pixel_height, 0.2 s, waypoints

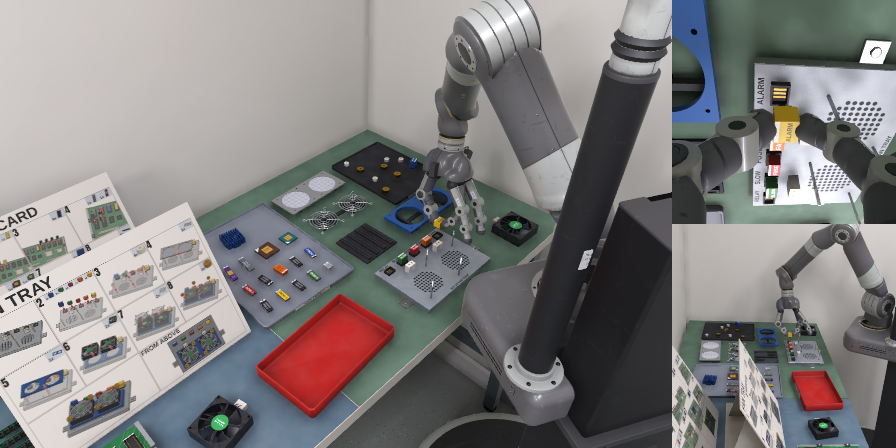R 229 813 1024, -7 97 -21, 72 -10 -68, 11, tips 0 -17 175, 30 94 176, 0 17 177, -30 95 177. Base. Camera 885, -2 63 78, 100 3 0

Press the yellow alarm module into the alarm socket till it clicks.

R439216071500499500489t500524488i500500500m500463480r500500500 B500500500
